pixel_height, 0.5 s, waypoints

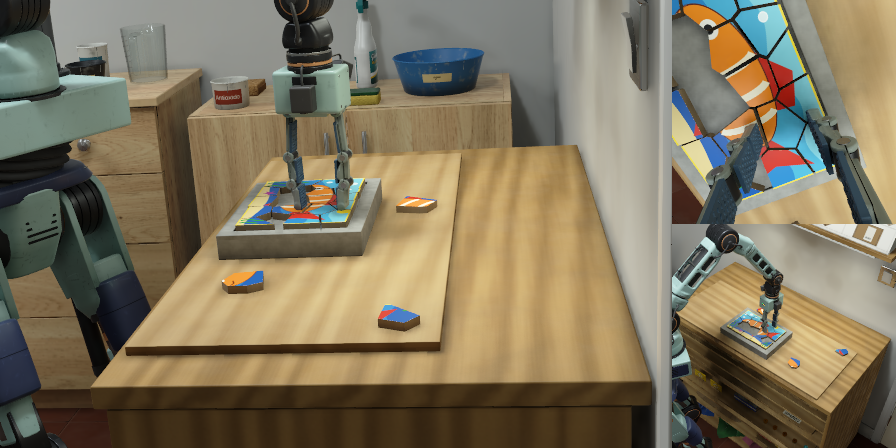R -53 414 1533, 0 100 0, 96 0 -29, 51. Base. Camera 491, -2 29 96, 100 7 0

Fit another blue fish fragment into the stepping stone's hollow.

R319181096499500499499 B499500500
